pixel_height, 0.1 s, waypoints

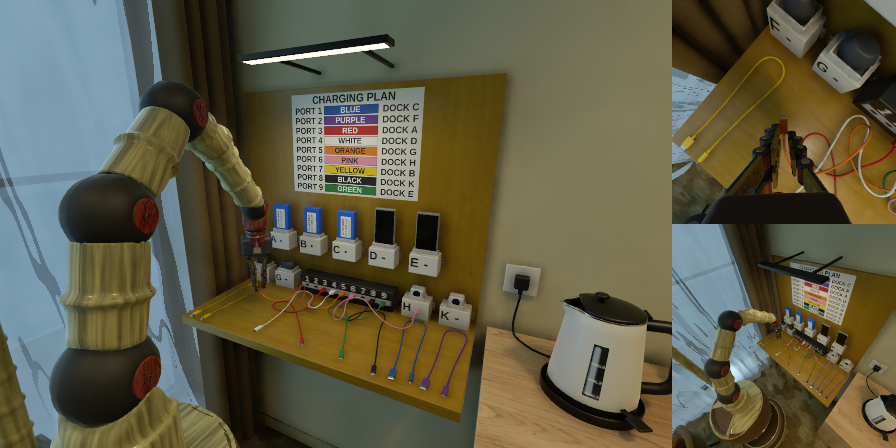R -256 475 1004, -5 98 18, 96 0 28, 11. Base. Camera 552, 0 26 97, 100 0 0

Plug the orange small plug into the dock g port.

R261280077500531500489 B500499500
